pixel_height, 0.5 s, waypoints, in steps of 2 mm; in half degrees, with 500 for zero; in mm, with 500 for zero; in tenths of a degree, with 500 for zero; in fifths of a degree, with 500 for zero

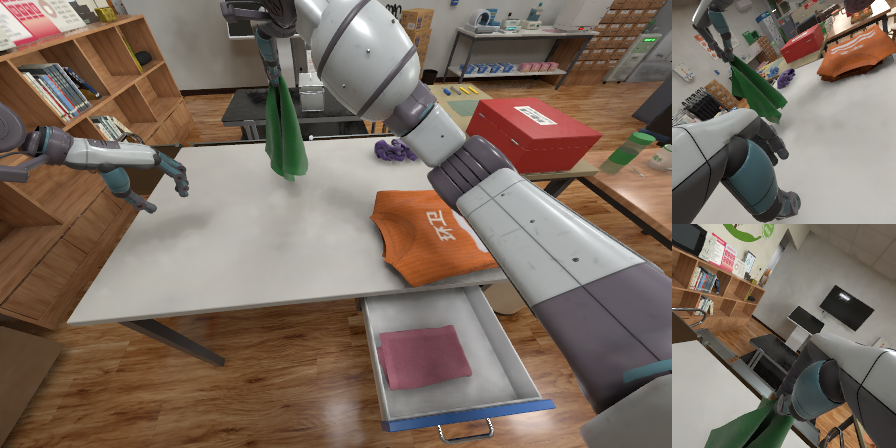R -165 182 674, -13 94 31, -36 -33 87, 0, tips 20 48 155, 25 65 155, 6 62 155. L -406 358 398, 6 100 6, -70 9 -71, 53, tips 22 -21 153, 30 -94 155, 6 -94 154. Base. Head -6 49. Camera 1350, 0 75 66, 100 0 0

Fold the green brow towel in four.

R271099559498502499500t504533487i504478491m501491495 L164196496500500500499t500500500i500499500 B500500500 E500500
